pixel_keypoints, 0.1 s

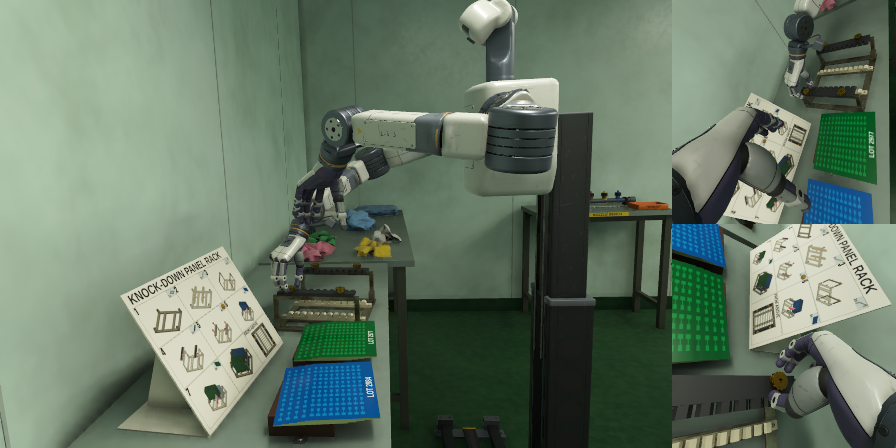R -127 170 1357, 5 98 17, -66 16 -74, 33, tips 15 23 124, 24 71 125, 7 71 125, -10 40 66, -21 39 59. L -20 -5 1037, 4 98 17, 57 11 -82, 96, tips 15 12 123, 21 -106 124, 4 -106 125, -13 -107 122, -28 -104 102. Base. Camera 1336, -5 -99 -16

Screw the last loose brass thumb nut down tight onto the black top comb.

R451527500460585505448594494t500499500i500500500m500500500r500500500l500500500 L487410500 B500500500
